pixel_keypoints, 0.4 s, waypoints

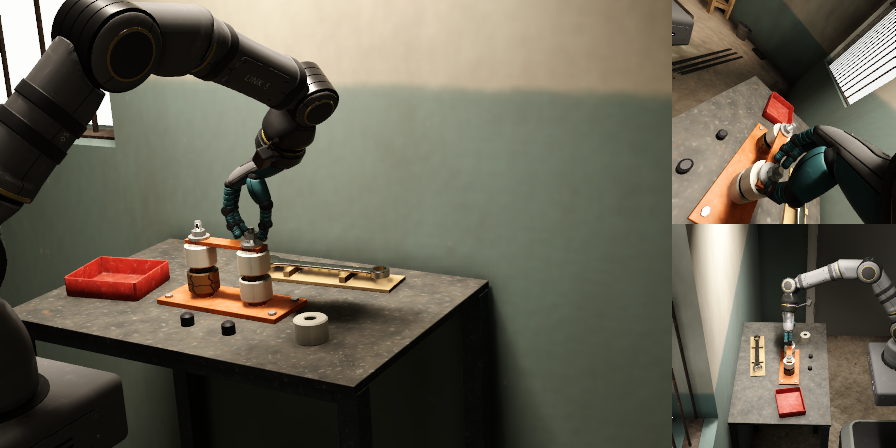R -113 9 1436, 7 96 28, -76 -13 63, 26, tips 13 20 104, 20 59 105, 5 59 105. Base. Camera 1319, -6 -96 -28

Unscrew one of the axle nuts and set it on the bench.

R407378500411517493419500506t500500500i500501500m500500500 B500500500
